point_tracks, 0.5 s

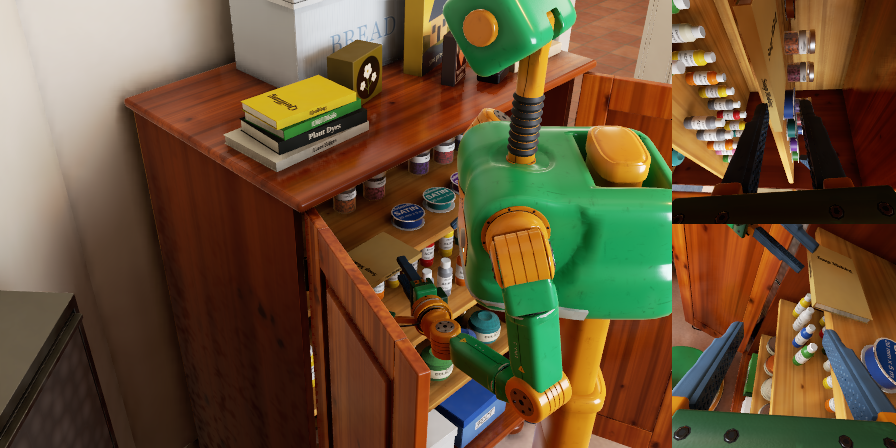R 277 27 1511, -73 68 -10, -64 -63 44, 80. L 130 90 1440, -24 -45 86, -8 -87 -48, 30. Camera 1814, -3 -83 -56
0: (512.8, 196.5, 1.523)
1: (489.3, 252.1, 1.489)
2: (453.6, 220.9, 1.533)
10: (423.0, 303.2, 1.337)
11: (401.6, 258.5, 1.428)
12: (402.5, 280.4, 1.452)

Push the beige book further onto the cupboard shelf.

0: (512.3, 196.4, 1.524)
1: (488.8, 252.0, 1.490)
2: (453.2, 220.8, 1.534)
10: (397.5, 284.1, 1.371)
11: (378.2, 241.6, 1.463)
12: (379.5, 263.3, 1.487)
